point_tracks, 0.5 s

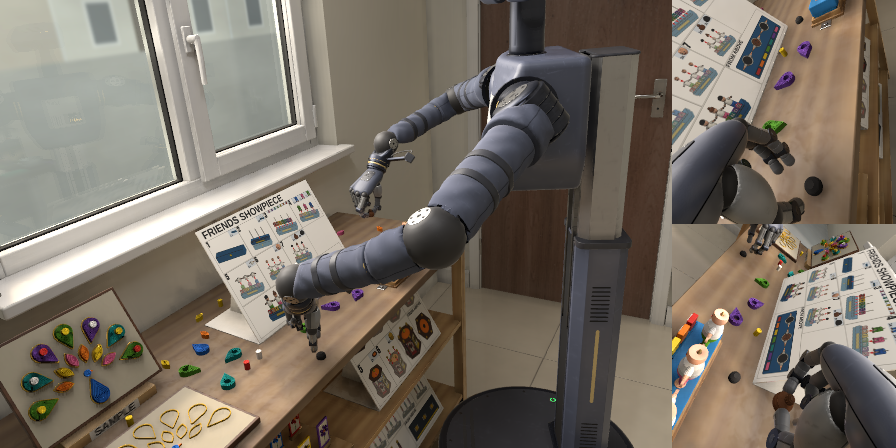R 99 -21 1571, 7 93 35, -70 30 -65, 7, tips 17 32 106, 18 63 108, 6 45 63, -10 42 56, -22 42 51. L -49 253 1172, 11 93 36, 7 36 -93, 32, tips 14 -23 125, 24 -71 125, 6 -70 125, -10 -40 66, -21 -39 60. Base. Camera 1443, -10 -93 -36
0: (366.7, 176.3, 1.528)
1: (371.8, 214.5, 1.579)
2: (365.8, 217.1, 1.562)
3: (0.017, 0.032, 0.106)
4: (0.018, 0.063, 0.108)
5: (0.006, 0.045, 0.063)
6: (-0.010, 0.042, 0.056)
7: (-0.022, 0.042, 0.051)
10: (305.8, 290.3, 1.128)
11: (313.1, 345.5, 1.147)
12: (312.3, 332.1, 1.196)
13: (0.014, -0.023, 0.125)
14: (0.024, -0.071, 0.125)
15: (0.006, -0.070, 0.125)
16: (-0.010, -0.040, 0.066)
17: (-0.021, -0.039, 0.060)
base: (0.000, 0.000, 0.000)

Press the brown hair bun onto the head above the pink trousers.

0: (390.0, 181.9, 1.458)
1: (393.4, 222.0, 1.507)
2: (391.7, 224.5, 1.490)
3: (0.018, 0.038, 0.103)
4: (0.019, 0.059, 0.106)
5: (0.006, 0.044, 0.063)
7: (-0.021, 0.041, 0.051)
10: (305.7, 290.4, 1.128)
11: (312.9, 345.5, 1.147)
12: (312.2, 332.1, 1.196)
13: (0.015, -0.023, 0.125)
17: (-0.021, -0.039, 0.059)
